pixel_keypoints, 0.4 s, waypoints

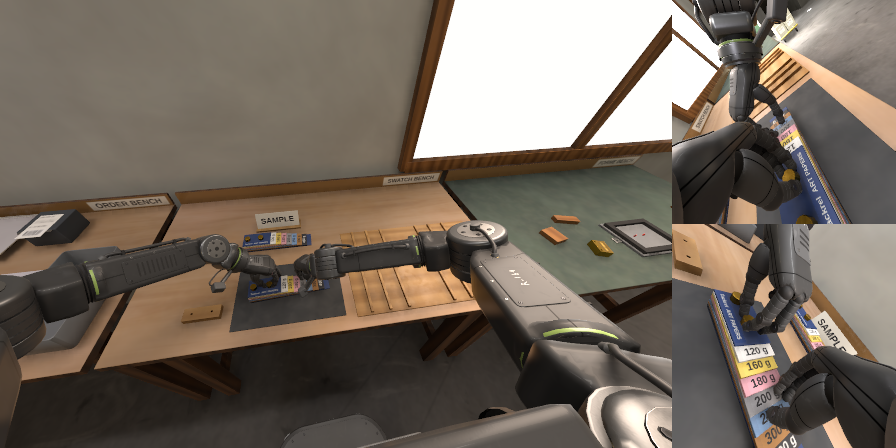R -93 168 681, -2 70 71, -68 -53 50, 14, tips 13 26 105, 18 52 106, 3 53 106, -11 54 102, -23 55 92. L -196 173 653, 0 71 70, -96 20 -20, 10, tips 14 -27 104, 20 -49 105, 5 -50 105, -8 -35 48, -18 -35 43. Base. Camera 627, 0 -71 -70

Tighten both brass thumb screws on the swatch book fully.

R466549516474592509465578516t500501499i500505501m501503502r500500500l500500500 L423549502429586507436586496t497484494i498508497m500507496r499499499l500501500 B500500500
